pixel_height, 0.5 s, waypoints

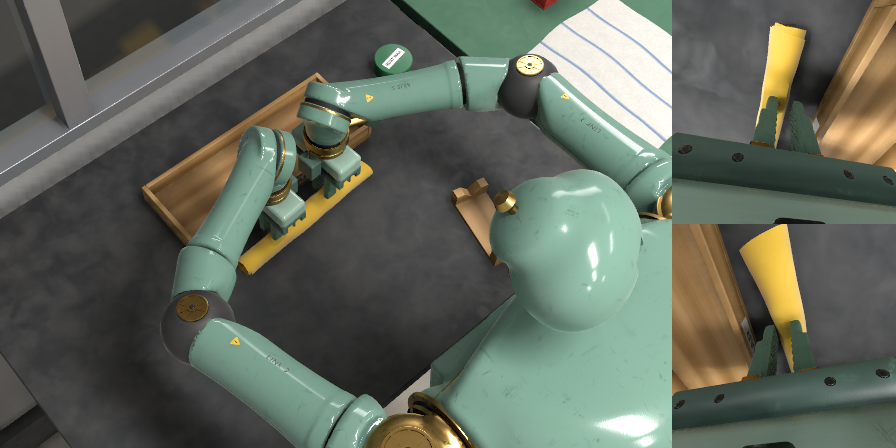R 22 1323 837, 0 100 -1, 70 0 -71, 16. L -61 1322 758, 1 100 2, -70 -1 71, 16. Base. Camera 1363, 3 87 50, 100 -3 0

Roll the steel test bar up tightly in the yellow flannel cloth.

R324182048501500500531 L271222052500500501531 B500500500
